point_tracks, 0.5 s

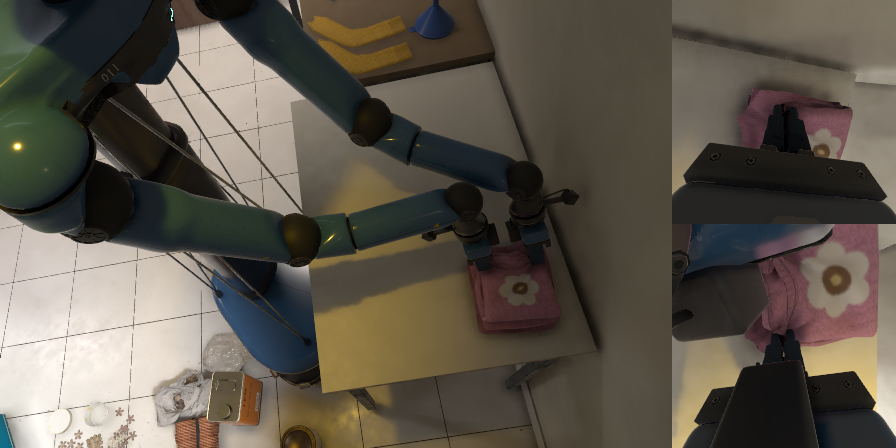R 323 85 1077, 39 57 73, 3 78 -62, 8. L 437 70 1065, 38 69 62, 0 67 -74, 8. Base. Camera 1108, -14 -42 -89
0: (471.5, 231.4, 0.989)
1: (480.1, 256.3, 1.085)
2: (482.8, 266.8, 1.068)
10: (528.0, 217.2, 0.990)
11: (537.0, 259.9, 1.055)
12: (533.1, 250.6, 1.075)
base: (0.000, 0.000, 0.000)

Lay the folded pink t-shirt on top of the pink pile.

0: (470.7, 233.3, 1.006)
1: (478.9, 258.8, 1.101)
2: (481.4, 268.3, 1.085)
10: (528.3, 220.4, 1.003)
11: (534.9, 261.1, 1.073)
12: (531.6, 252.8, 1.091)
base: (0.000, 0.000, 0.002)
